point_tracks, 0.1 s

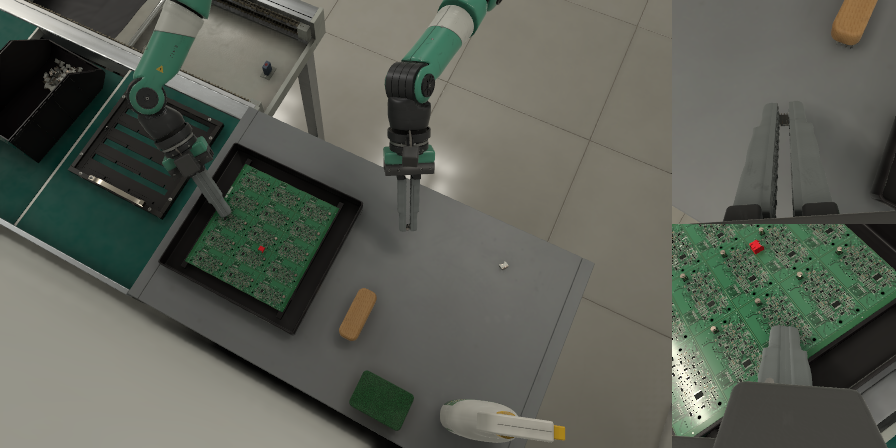R -215 -28 985, 44 78 45, -88 46 6, 0. L 127 -1 909, 5 90 44, -100 5 2, 7. Base. Camera 1842, -4 -32 -95
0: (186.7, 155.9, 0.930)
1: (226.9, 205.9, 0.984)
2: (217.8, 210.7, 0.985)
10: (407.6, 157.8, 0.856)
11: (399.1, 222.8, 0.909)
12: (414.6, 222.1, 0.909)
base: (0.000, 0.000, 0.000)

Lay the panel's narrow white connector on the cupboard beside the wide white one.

0: (188.0, 155.8, 0.933)
1: (228.1, 205.4, 0.987)
2: (218.9, 210.3, 0.989)
10: (439.9, 166.7, 0.852)
11: (439.7, 231.5, 0.904)
12: (453.2, 228.5, 0.905)
